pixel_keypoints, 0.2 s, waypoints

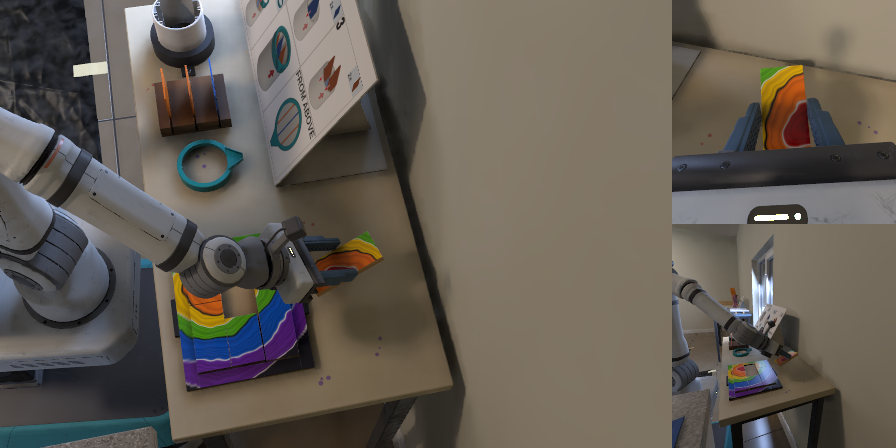R 5 53 1156, 74 -1 67, 44 77 -47, 48. Camera 1138, 4 -43 -90

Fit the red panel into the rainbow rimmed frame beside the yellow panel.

R415531511482527497486580501
